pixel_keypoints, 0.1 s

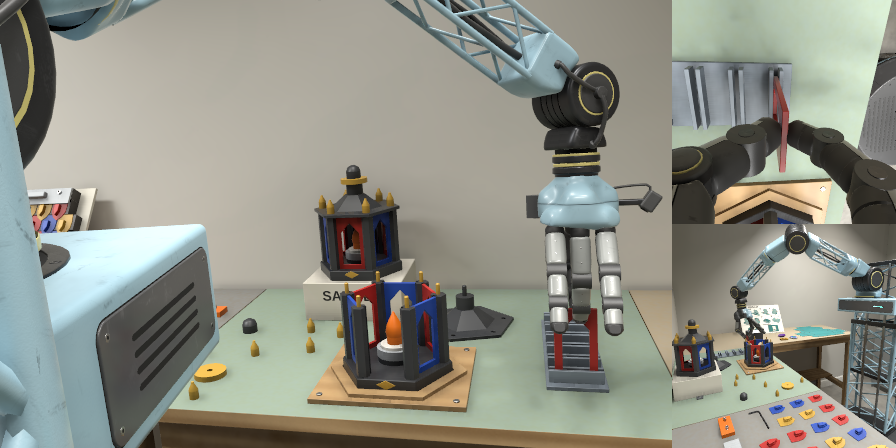R 328 110 867, 6 99 9, -29 10 -95, 0, tips 0 -13 175, 30 111 168, 0 10 178, -30 113 166. Camera 423, -8 -98 -20

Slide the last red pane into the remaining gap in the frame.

R737463494t500510495i500492505m500483492r500492505
